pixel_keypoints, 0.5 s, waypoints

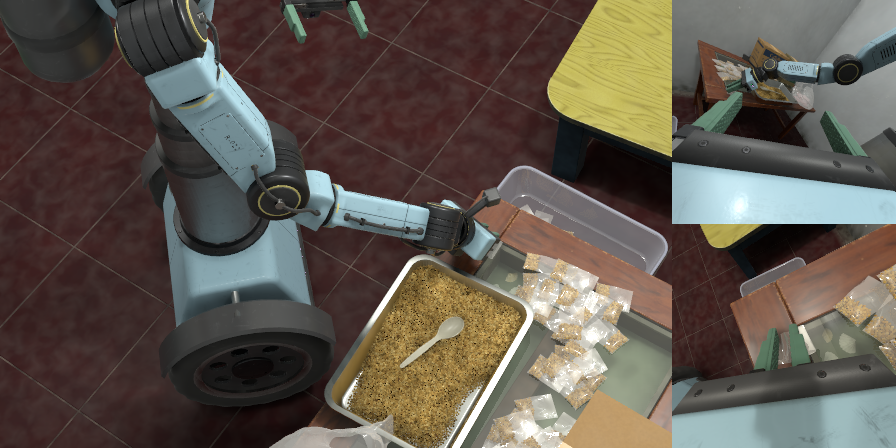R 271 16 2007, 51 6 86, 67 60 -44, 16. L -7 -337 1973, 34 82 -47, -90 13 -41, 110. Camera 1734, -8 -54 -84

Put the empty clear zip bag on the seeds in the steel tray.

R621507500644505499655519501
